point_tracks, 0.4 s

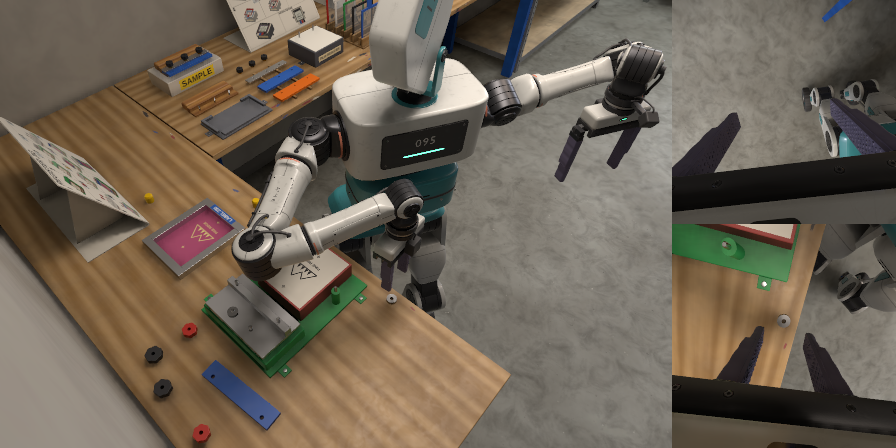R 138 122 1115, 2 66 75, 62 -59 51, 56. L 572 -127 1076, 2 66 75, -96 23 -18, 128. Base. Camera 1026, -2 -66 -75
0: (397.6, 242.7, 1.025)
1: (384.4, 285.5, 1.096)
2: (402.5, 264.5, 1.134)
10: (608.0, 124.0, 0.986)
11: (557.9, 174.2, 1.063)
12: (614.1, 160.3, 1.089)
base: (0.000, 0.000, 0.000)

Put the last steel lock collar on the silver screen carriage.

0: (395.7, 255.2, 1.059)
1: (384.8, 294.0, 1.133)
2: (399.1, 277.1, 1.164)
10: (608.1, 124.0, 0.986)
11: (558.0, 174.1, 1.063)
12: (614.1, 160.3, 1.089)
